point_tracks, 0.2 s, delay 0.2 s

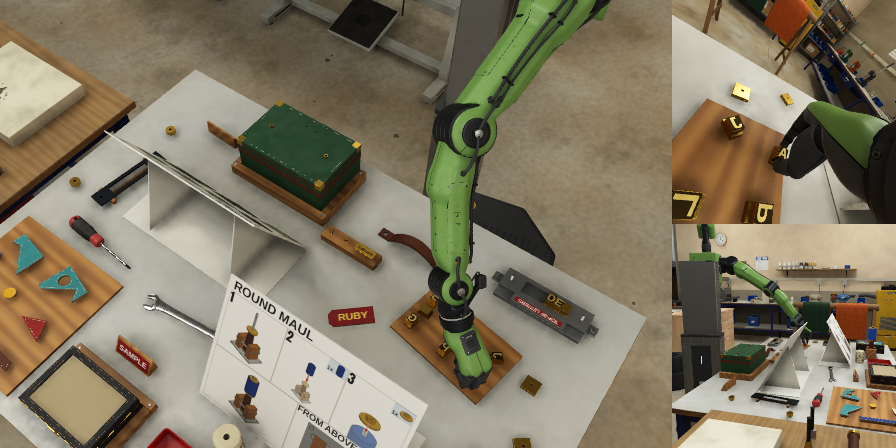R 260 305 1376, -8 64 77, 48 70 -53, 9, tips 15 29 124, 15 63 125, 6 44 74, -10 40 65. Base. Camera 2150, -1 -58 -81
0: (479.0, 344.7, 1.285)
1: (460.5, 368.8, 1.384)
2: (468.9, 380.6, 1.369)
3: (0.015, 0.029, 0.124)
4: (0.015, 0.063, 0.125)
5: (0.006, 0.044, 0.074)
6: (-0.010, 0.040, 0.065)
base: (0.000, 0.000, 0.000)

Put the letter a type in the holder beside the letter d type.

0: (482.9, 342.3, 1.260)
1: (463.7, 365.9, 1.360)
2: (469.5, 374.3, 1.350)
3: (0.017, 0.043, 0.121)
4: (0.016, 0.052, 0.122)
5: (0.006, 0.044, 0.069)
6: (-0.010, 0.040, 0.061)
